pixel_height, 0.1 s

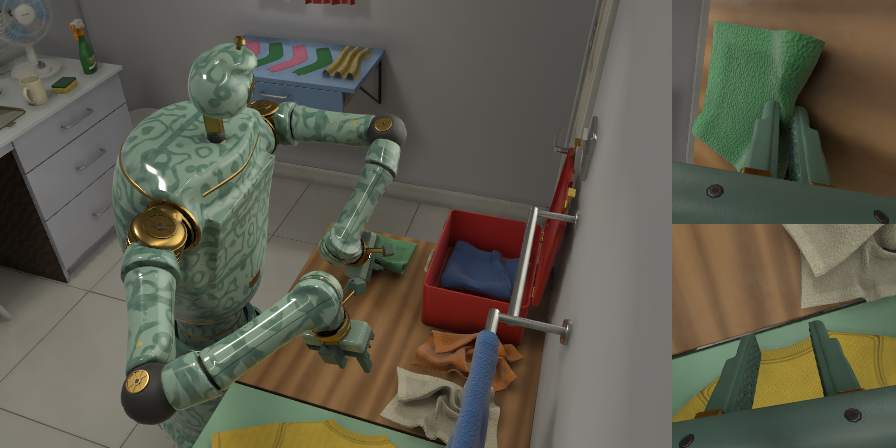R -1 875 715, 28 95 16, 90 -20 -39, 39. L 69 998 1122, 45 73 51, -28 66 -70, 9. Base. Camera 1026, -2 61 79, 100 4 0

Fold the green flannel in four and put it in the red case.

L379263029495499502514 B500500500
